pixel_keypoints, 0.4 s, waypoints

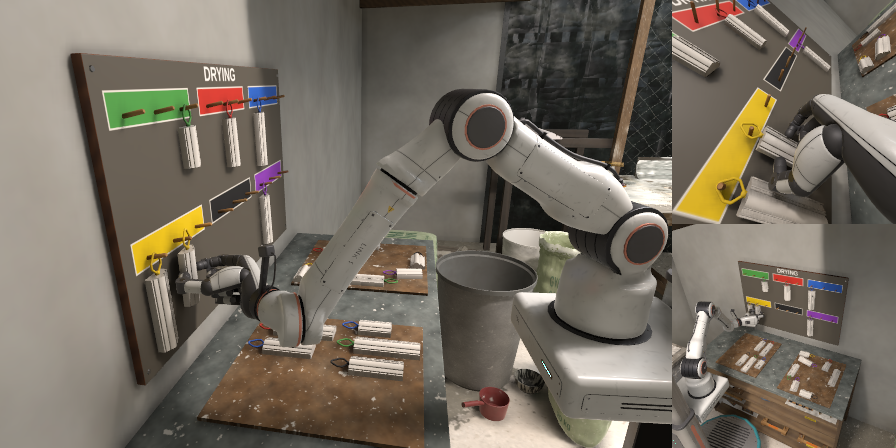R -303 97 841, -99 -3 10, 10 -25 96, 25, tips 23 34 155, 24 97 156, 9 64 89, -14 61 80, -31 60 72. Base. Camera 1382, -1 -95 -32

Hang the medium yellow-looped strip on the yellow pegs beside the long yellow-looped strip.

R404582508343583517350574499t501510497i502489495m500500500r500500500l501500500
